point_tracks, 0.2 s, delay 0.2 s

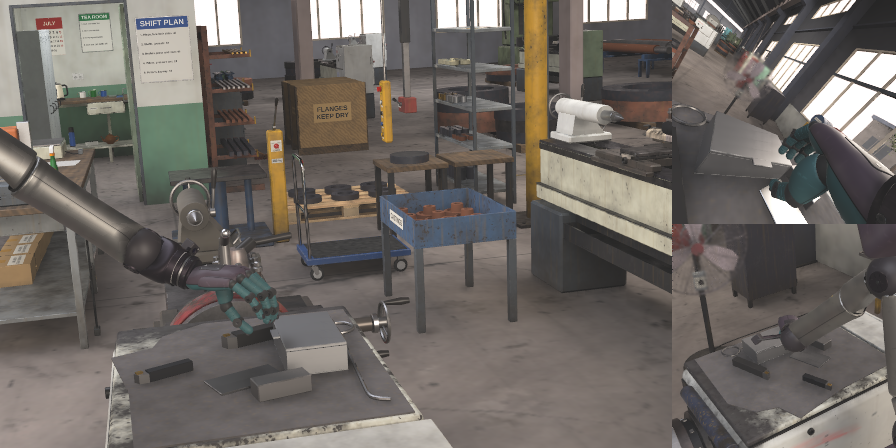R -131 164 1606, 53 85 5, 80 -48 -36, 38, tips 15 20 124, 21 74 125, 4 74 125, -12 74 122, -27 77 109. Camera 1824, -6 -97 -22
0: (220.8, 259.7, 1.601)
1: (245.0, 326.8, 1.617)
2: (271.5, 311.7, 1.596)
3: (0.015, 0.020, 0.124)
4: (0.021, 0.074, 0.125)
5: (0.004, 0.074, 0.125)
6: (-0.012, 0.074, 0.122)
7: (-0.027, 0.077, 0.109)

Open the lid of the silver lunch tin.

0: (241.0, 272.5, 1.608)
1: (264.8, 339.3, 1.624)
2: (291.5, 324.4, 1.603)
4: (0.021, 0.074, 0.126)
5: (0.004, 0.074, 0.124)
7: (-0.027, 0.076, 0.109)
